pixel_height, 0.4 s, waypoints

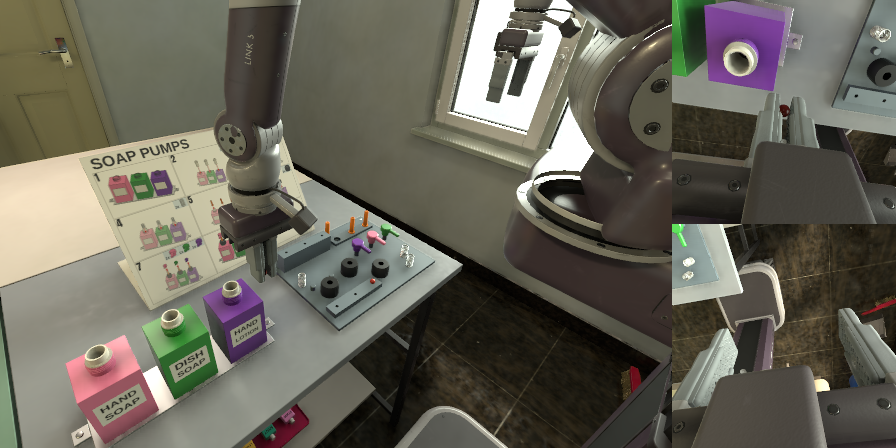R 380 157 782, 0 100 0, 73 0 68, 94. L -98 363 408, 0 100 1, 74 -1 67, 10. Base. Camera 519, 3 55 83, 100 -5 0

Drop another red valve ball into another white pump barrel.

R504092362500500500500 L187294156499500500498 B500500500
